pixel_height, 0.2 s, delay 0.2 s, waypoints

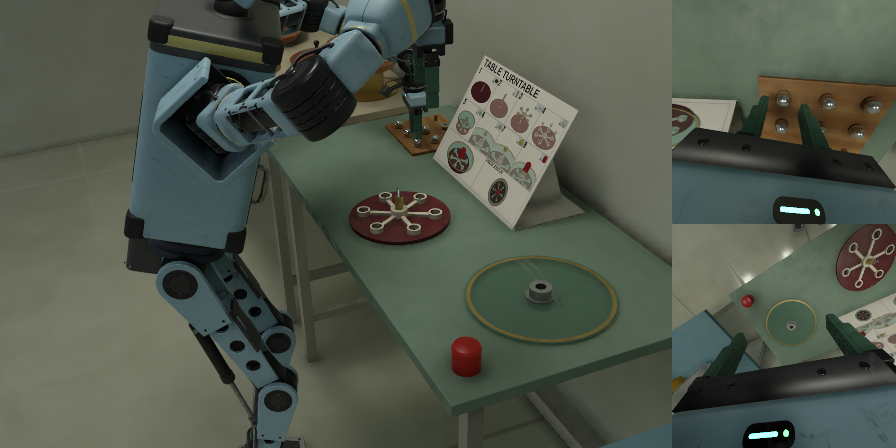R 119 513 1326, 0 100 0, -8 0 100, 110. L 155 921 2063, 1 100 -2, -14 2 99, 42. Base. Camera 976, -4 50 86, 100 7 0

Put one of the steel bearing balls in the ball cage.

R425087463500500500500 L415138031502500500500 B500500500
